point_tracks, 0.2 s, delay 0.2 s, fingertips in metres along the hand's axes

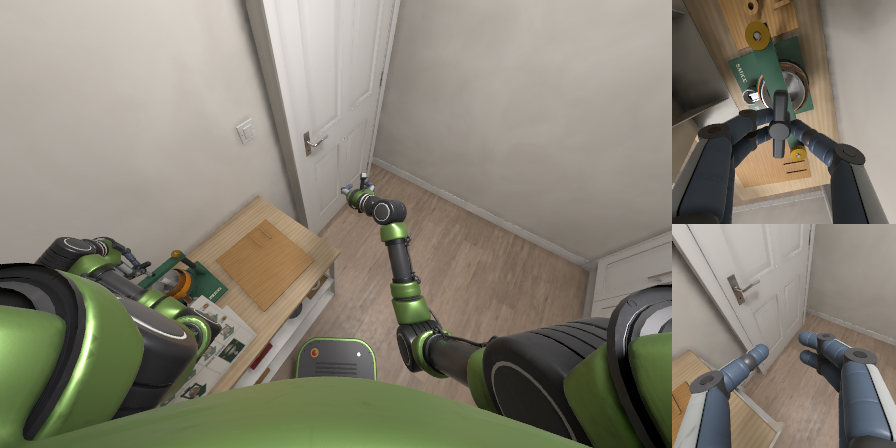R 79 -139 828, -1 -48 88, 100 -2 0, 33, tips 0 -26 145, 12 24 147, -12 25 146. L -670 145 750, 0 53 85, -50 -73 46, 15, tips 0 14 145, 12 -18 146, -12 -18 146. Base. Head 2 58. Camera 1009, 0 -53 -85
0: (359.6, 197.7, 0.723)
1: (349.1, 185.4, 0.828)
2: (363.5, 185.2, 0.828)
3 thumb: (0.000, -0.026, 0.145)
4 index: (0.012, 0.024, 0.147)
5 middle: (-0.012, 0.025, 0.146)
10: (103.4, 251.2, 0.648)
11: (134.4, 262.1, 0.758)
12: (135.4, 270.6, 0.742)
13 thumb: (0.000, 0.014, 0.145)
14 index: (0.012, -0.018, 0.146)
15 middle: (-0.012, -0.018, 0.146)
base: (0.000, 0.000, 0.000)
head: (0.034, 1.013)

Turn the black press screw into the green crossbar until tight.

0: (359.5, 197.7, 0.724)
1: (349.1, 185.4, 0.829)
2: (363.4, 185.2, 0.829)
4 index: (0.012, 0.025, 0.146)
10: (105.9, 250.8, 0.658)
11: (136.9, 263.7, 0.764)
12: (137.4, 268.6, 0.754)
13 thumb: (0.000, 0.003, 0.141)
14 index: (0.012, -0.009, 0.143)
15 middle: (-0.012, -0.008, 0.143)
